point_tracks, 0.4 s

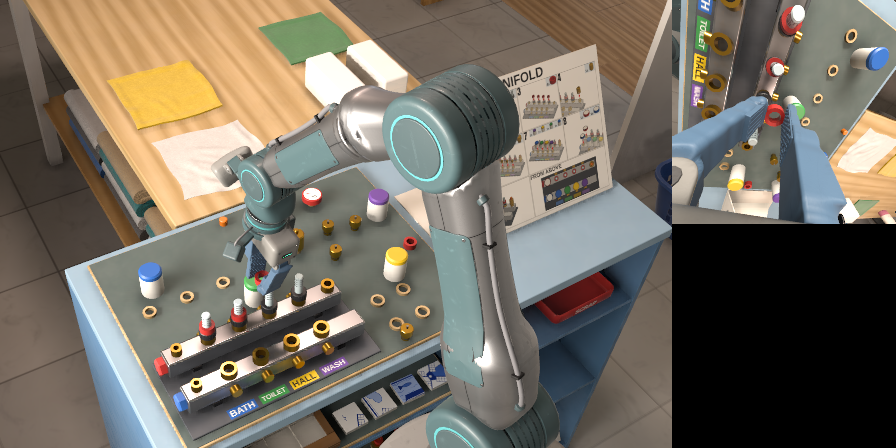R -126 77 1372, -16 59 79, -57 -71 41, 22. Base. Camera 1172, 5 -71 -70
0: (263.9, 227.1, 1.278)
1: (263.9, 280.5, 1.364)
2: (250.0, 261.5, 1.381)
base: (0.000, 0.000, 0.000)

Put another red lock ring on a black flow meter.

0: (270.8, 229.8, 1.277)
1: (270.1, 282.0, 1.364)
2: (256.8, 266.5, 1.378)
